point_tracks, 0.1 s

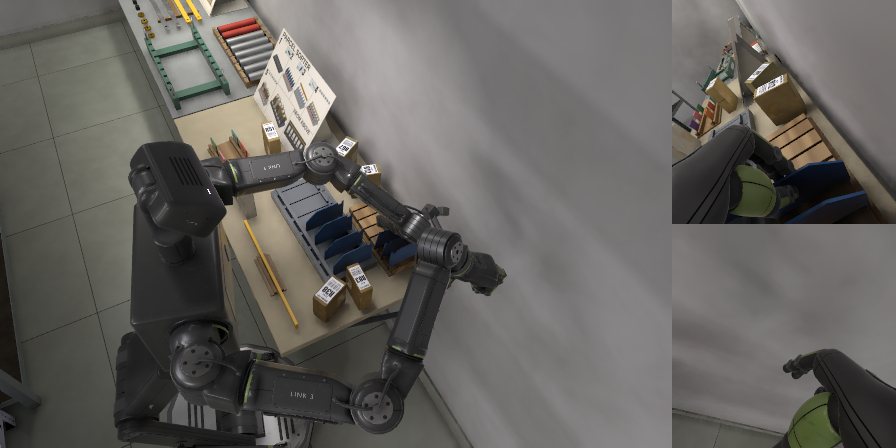R 283 129 1089, -2 59 81, 98 -16 14, 96, tips 15 -12 123, 23 106 124, 6 106 125, -10 40 66, -21 39 60. L 177 13 1510, 4 46 89, 45 78 -43, 0, tips 15 -39 125, 25 -54 126, 6 -54 126, -10 -40 66, -21 -39 59. Base. Camera 1326, 1 -59 -81
0: (480.4, 252.8, 0.992)
1: (440.9, 287.9, 1.081)
2: (491.8, 278.6, 1.097)
3: (0.015, -0.012, 0.123)
4: (0.023, 0.106, 0.124)
5: (0.006, 0.106, 0.125)
6: (-0.010, 0.040, 0.066)
7: (-0.021, 0.039, 0.060)
10: (396.8, 207.7, 1.404)
11: (395.9, 230.0, 1.506)
12: (392.5, 224.7, 1.515)
13: (0.015, -0.039, 0.125)
14: (0.025, -0.054, 0.126)
15: (0.006, -0.054, 0.126)
16: (-0.010, -0.040, 0.066)
17: (-0.021, -0.039, 0.059)
base: (0.000, 0.000, 0.000)

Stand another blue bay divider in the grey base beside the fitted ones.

0: (480.5, 252.9, 0.992)
1: (441.0, 288.0, 1.081)
2: (491.9, 278.7, 1.097)
6: (-0.010, 0.041, 0.066)
7: (-0.021, 0.039, 0.059)
10: (397.3, 199.8, 1.381)
11: (396.2, 223.1, 1.483)
12: (393.2, 217.6, 1.492)
13: (0.016, -0.050, 0.121)
14: (0.023, -0.050, 0.124)
15: (0.006, -0.052, 0.124)
16: (-0.010, -0.041, 0.064)
17: (-0.021, -0.039, 0.058)
